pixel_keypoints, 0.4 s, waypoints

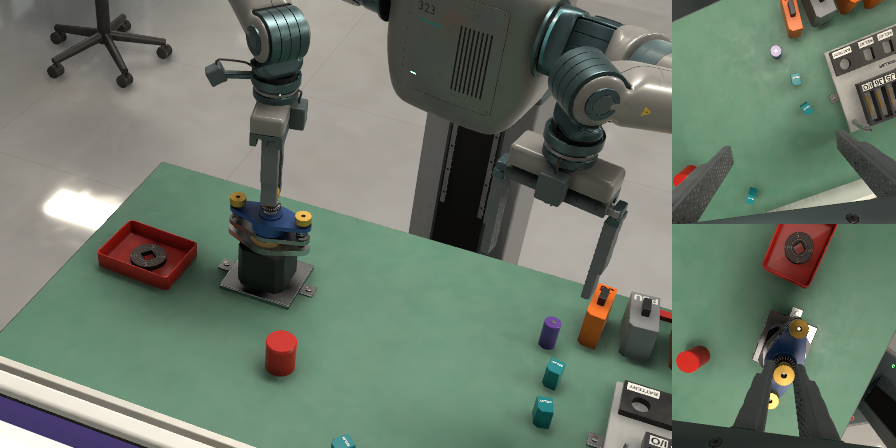R -97 -50 1468, -8 79 61, 13 -60 79, 24. L 258 50 1243, -8 78 62, 83 40 -40, 128. Camera 1051, 8 -78 -62

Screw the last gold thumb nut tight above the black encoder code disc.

R438348499450461503420437497 L720444500754594500649522500
